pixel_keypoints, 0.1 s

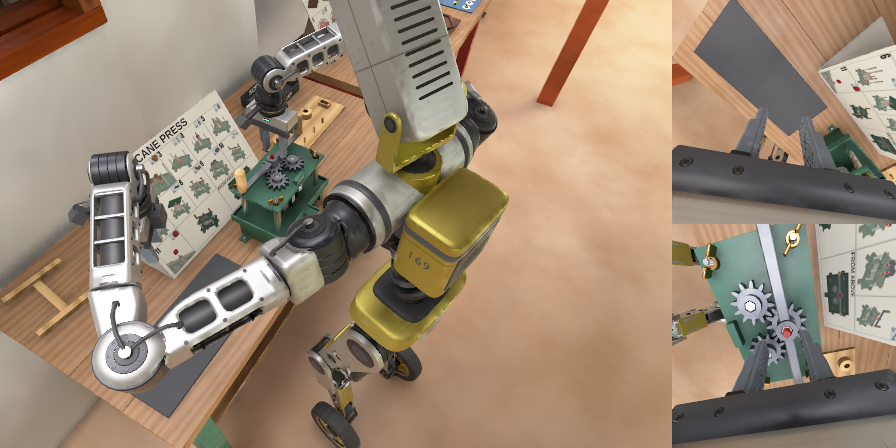R -151 -186 1065, -5 61 79, -88 -40 25, 39. L -355 46 838, -4 61 79, -10 -79 60, 38. Base. Camera 975, 5 -61 -79

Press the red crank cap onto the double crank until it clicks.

R448303487460370488441359488 L281508512308543510298581510 B500500500
